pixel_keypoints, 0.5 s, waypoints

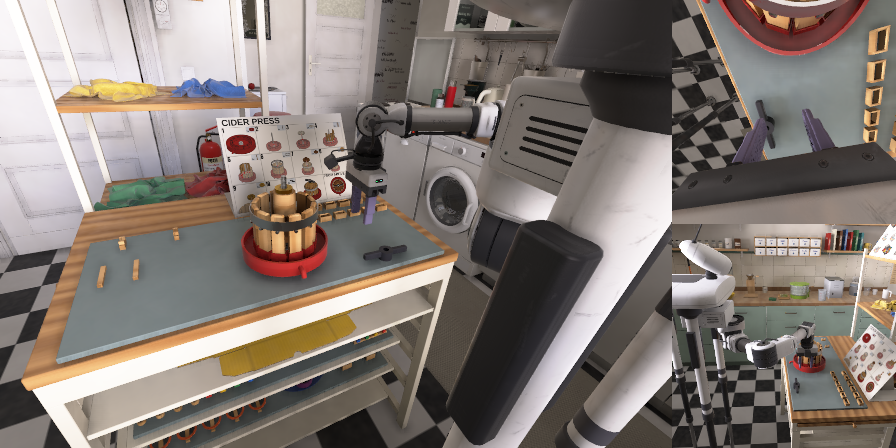R 62 -26 775, -6 87 50, -43 -47 77, 50. Base. Camera 477, 5 -87 -49

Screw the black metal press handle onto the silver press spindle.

R556458514558535513543512513 B500500500
